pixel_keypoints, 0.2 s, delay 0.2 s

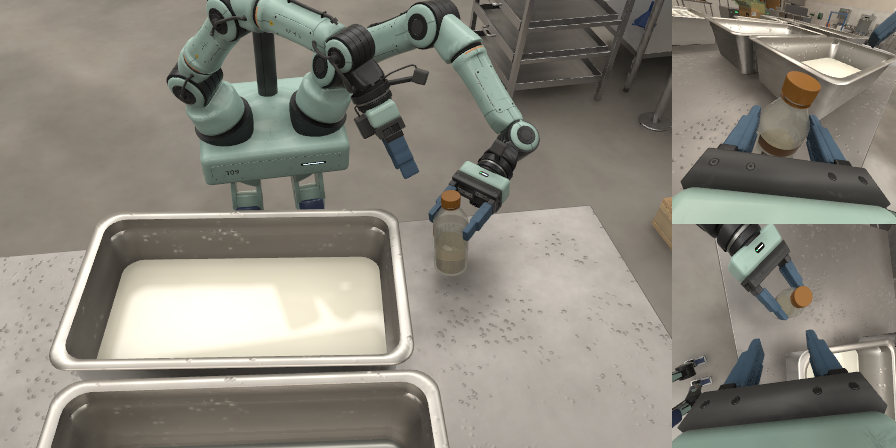R 123 -106 1110, 44 83 34, 11 32 -94, 60. L 210 -2 1133, -63 71 -32, -75 -44 50, 63. Camera 912, 0 -71 -70

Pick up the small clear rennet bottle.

R539321500 L658442500604489494633523511
